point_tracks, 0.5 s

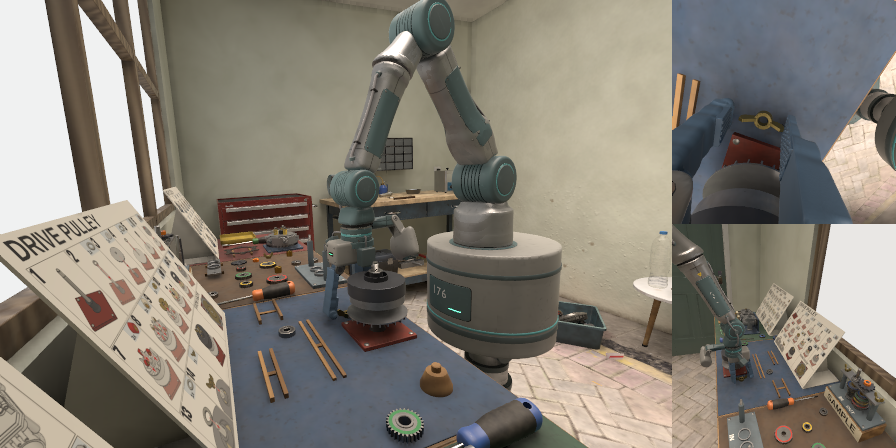R 50 175 684, 6 98 17, 89 -12 45, 60. Base. Camera 300, -5 -99 -16
0: (356.2, 250.5, 0.664)
1: (342.1, 310.3, 0.666)
2: (374.4, 301.2, 0.702)
base: (0.000, 0.000, 0.000)

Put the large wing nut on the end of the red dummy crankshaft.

0: (356.2, 250.6, 0.664)
1: (346.5, 309.3, 0.670)
2: (370.6, 302.4, 0.697)
